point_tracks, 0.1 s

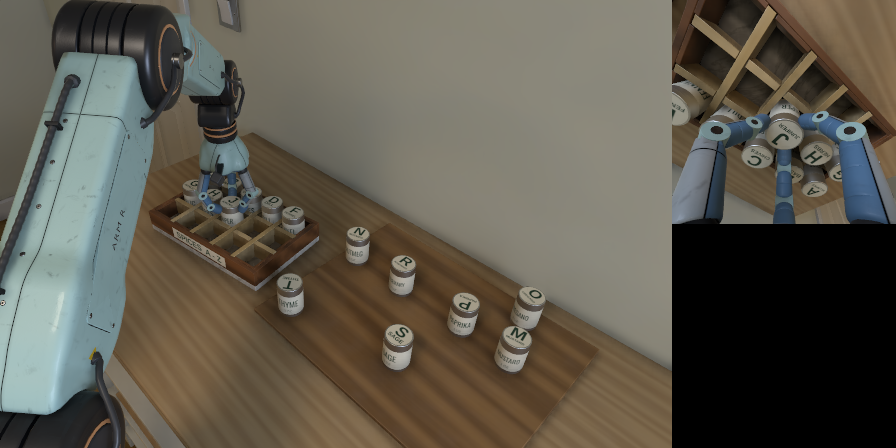R -209 -42 1007, -1 78 63, -89 -29 35, 38, tips 0 -26 146, 23 14 146, -24 14 146. Base. Camera 678, 1 -78 -62
0: (222.2, 149.1, 0.932)
1: (241.8, 205.7, 0.997)
2: (218.1, 197.7, 1.017)
3: (0.000, -0.026, 0.146)
4: (0.023, 0.014, 0.146)
5: (-0.024, 0.014, 0.146)
base: (0.000, 0.000, 0.000)

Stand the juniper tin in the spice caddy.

0: (222.6, 152.0, 0.936)
1: (239.1, 207.1, 1.004)
2: (221.5, 201.1, 1.018)
3: (0.000, -0.009, 0.139)
4: (0.003, 0.002, 0.136)
5: (-0.002, 0.002, 0.135)
